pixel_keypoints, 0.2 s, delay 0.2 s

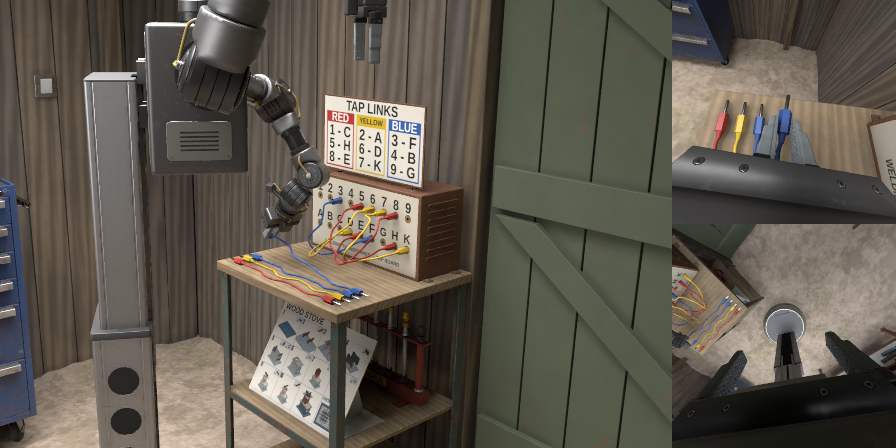R 61 -332 1510, -2 97 26, 21 26 -94, 110. L -200 29 2323, -42 54 73, 82 -12 56, 17. Base. Camera 1510, 2 -97 -26

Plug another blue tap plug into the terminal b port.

R530155500522246500537251500 L440432492440475487434476494 B500500500
